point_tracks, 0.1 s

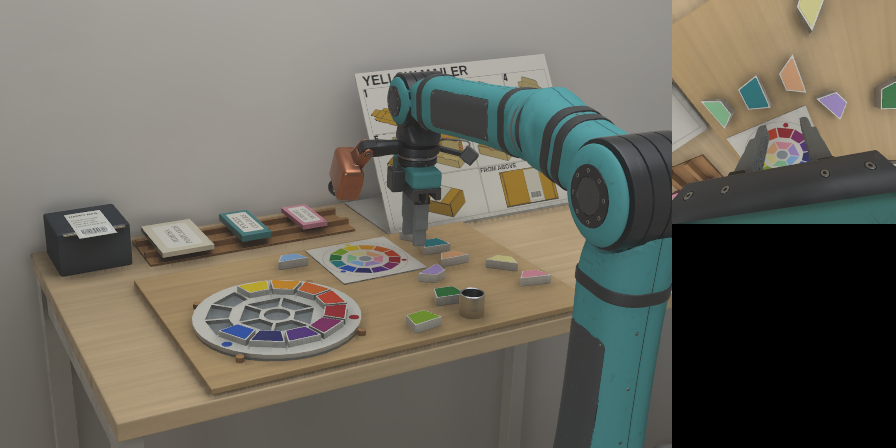R 128 14 1656, -1 94 35, 25 34 -91, 44. Camera 667, 0 -93 -36
0: (415.9, 161.5, 1.614)
1: (406.9, 224.9, 1.685)
2: (419.3, 238.6, 1.627)

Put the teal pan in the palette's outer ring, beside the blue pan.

0: (432.3, 159.2, 1.650)
1: (422.2, 221.5, 1.721)
2: (438.4, 234.4, 1.665)
